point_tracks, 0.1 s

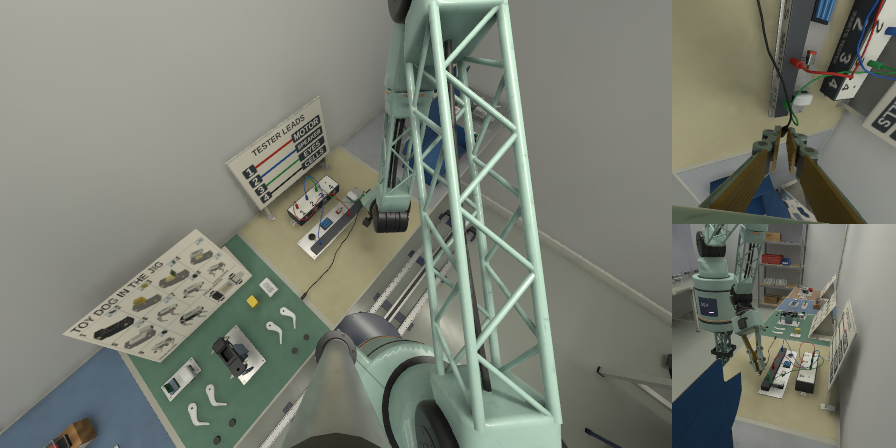R 155 -121 955, 1 -31 95, -68 -70 -22, 12. Base. Head 42 66. Camera 940, 0 -41 -91
0: (376.0, 200.6, 0.841)
1: (373.7, 197.3, 0.958)
2: (368.9, 191.8, 0.951)
base: (0.000, 0.000, 0.000)
head: (0.732, 1.154)

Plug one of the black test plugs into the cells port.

0: (376.7, 200.6, 0.831)
1: (370.4, 197.1, 0.949)
2: (367.9, 193.2, 0.943)
head: (0.730, 1.151)
